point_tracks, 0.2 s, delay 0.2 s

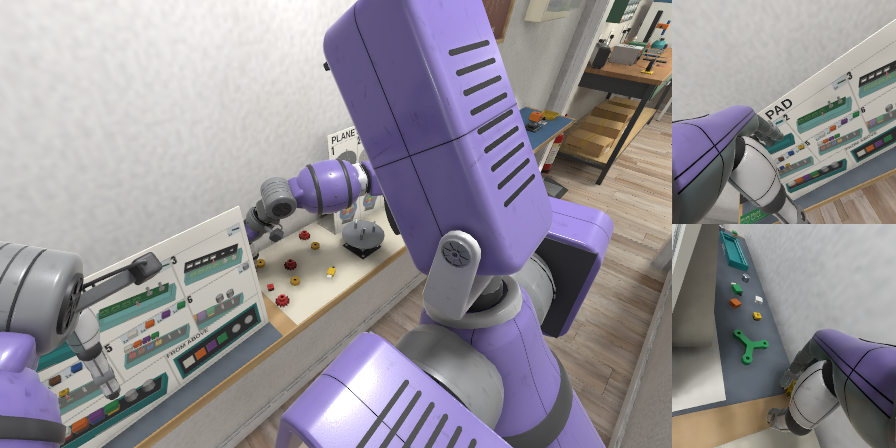R -231 111 837, -3 79 61, -100 3 -8, 18, tips 15 24 124, 15 70 126, 6 44 75, -10 40 67. L -286 151 401, -3 79 61, 76 41 -50, 96, tips 15 12 123, 21 -106 124, 4 -106 125, -13 -107 122. Base. Camera 1544, 3 -80 -61
0: (231.4, 230.3, 0.764)
1: (247.0, 268.8, 0.839)
2: (231.0, 269.4, 0.836)
3: (0.015, 0.024, 0.124)
4: (0.015, 0.070, 0.126)
5: (0.006, 0.044, 0.075)
6: (-0.010, 0.040, 0.067)
10: (35.4, 282.0, 0.328)
11: (108.9, 386.6, 0.372)
12: (68.1, 326.0, 0.430)
13: (0.015, 0.012, 0.123)
14: (0.021, -0.106, 0.124)
15: (0.004, -0.106, 0.125)
16: (-0.013, -0.107, 0.122)
base: (0.000, 0.000, 0.000)

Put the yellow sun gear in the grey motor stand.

0: (229.7, 234.5, 0.756)
1: (242.6, 266.3, 0.847)
2: (226.5, 268.9, 0.837)
4: (0.016, 0.070, 0.126)
6: (-0.010, 0.040, 0.066)
10: (35.4, 282.1, 0.328)
11: (108.8, 386.6, 0.372)
12: (68.1, 326.1, 0.430)
